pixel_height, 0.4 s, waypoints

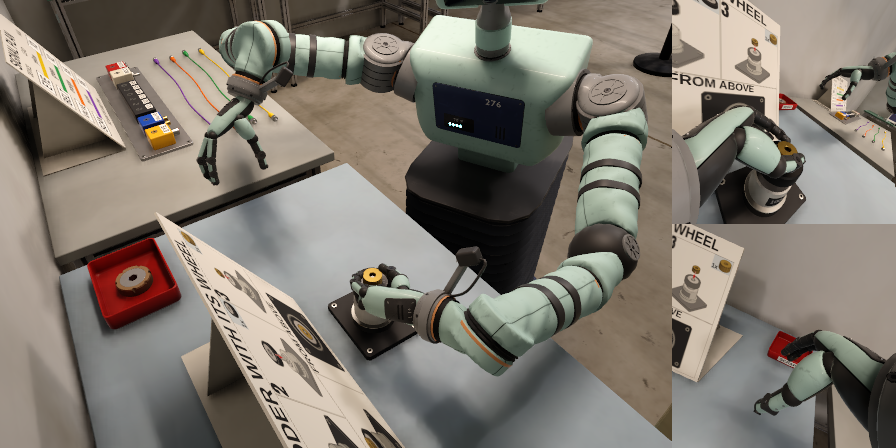R -187 443 657, 18 91 -37, -89 -1 -45, 70, tips 13 -2 105, 18 81 106, 4 81 106. L 19 519 484, -18 36 92, 98 1 19, 12, tips 18 -22 104, 14 -56 105, 6 -38 50. Base. Camera 619, -4 65 76, 100 6 0

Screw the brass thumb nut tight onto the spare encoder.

R238169177500500500501t500500500i500500500m500500500 L381262140473500495521t494514501i499485501m500501511
